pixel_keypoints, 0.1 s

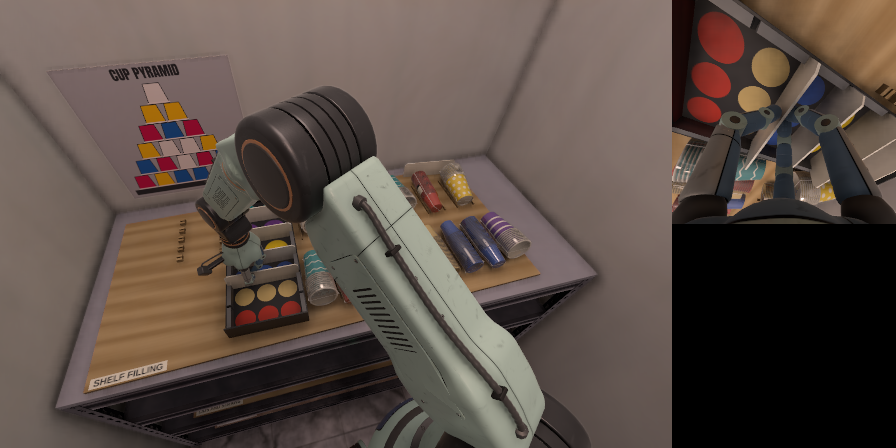R -218 124 771, -1 63 78, -24 -76 61, 2, tips 0 -12 147, 6 4 147, -7 4 146. Base. Camera 737, 0 -66 -75

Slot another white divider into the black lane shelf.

R402527491415576487413559497t500490499i510505500m491505500 B500500500
